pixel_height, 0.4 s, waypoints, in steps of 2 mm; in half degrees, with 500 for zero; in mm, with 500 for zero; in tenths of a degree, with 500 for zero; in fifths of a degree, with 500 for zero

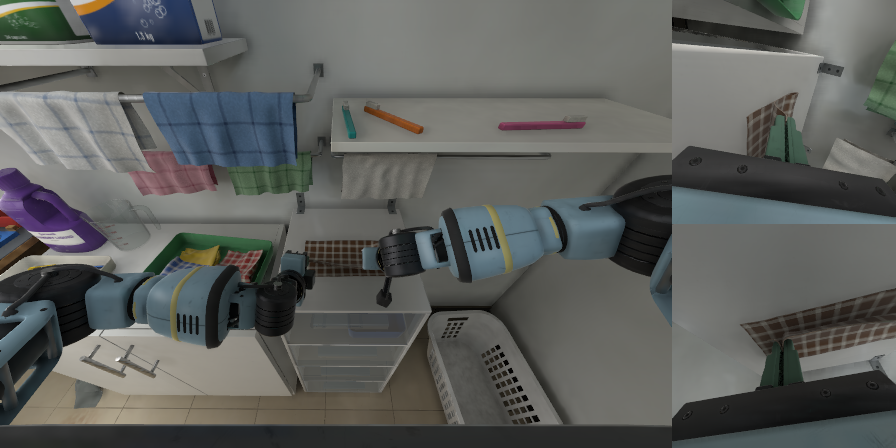R 116 478 368, 1 82 57, -100 0 1, 3. L -83 475 366, 11 50 86, 7 -87 49, 2. Base. Head 0 43. Camera 1397, 0 68 73, 100 0 0

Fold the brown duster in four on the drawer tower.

R379261459500500500497 L304262459500500500498 B500500500 E499500
